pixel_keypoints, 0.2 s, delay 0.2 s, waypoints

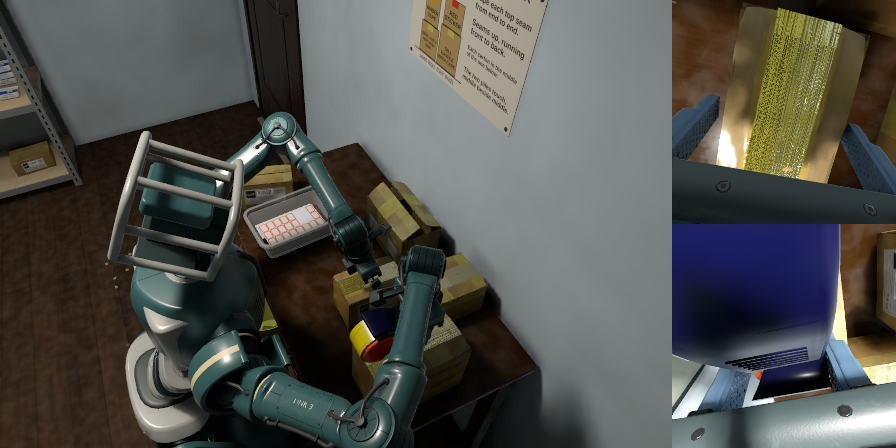R 160 214 1023, 2 69 73, -42 -66 63, 58. L 86 139 1274, 25 58 78, 41 66 -63, 110. Base. Camera 1895, -2 -68 -73

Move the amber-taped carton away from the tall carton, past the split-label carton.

R583603499585673502569635496 L521553517543617517520562516 B501500500
